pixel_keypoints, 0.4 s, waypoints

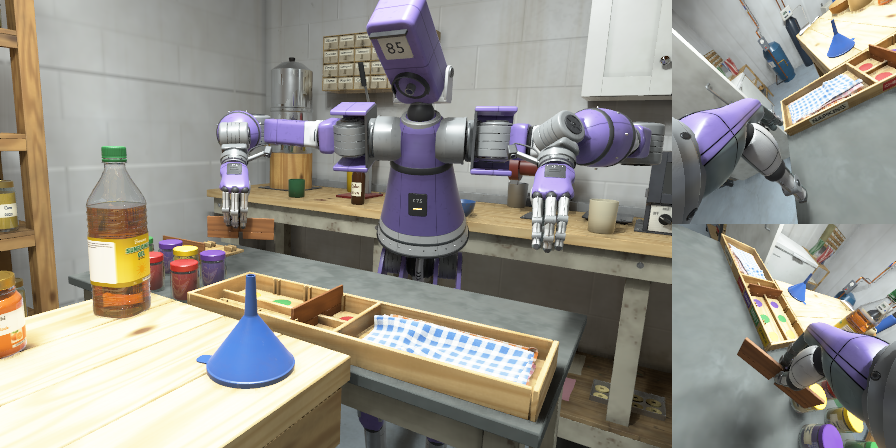R -222 -5 1110, -3 98 19, 16 19 -97, 0, tips 16 39 125, 21 55 126, 4 53 125, -12 51 121. L 360 28 842, -6 99 10, 39 -7 92, 96, tips 15 12 123, 21 -106 124, 4 -106 125, -12 -107 121. Base. Camera 333, 3 -98 -18

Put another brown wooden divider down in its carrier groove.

R413422424411504425414507425t499520492i499488495m500492496r500499500 L708420499701517500702528500t500500500i500501500m500500500r500500500 B500500500
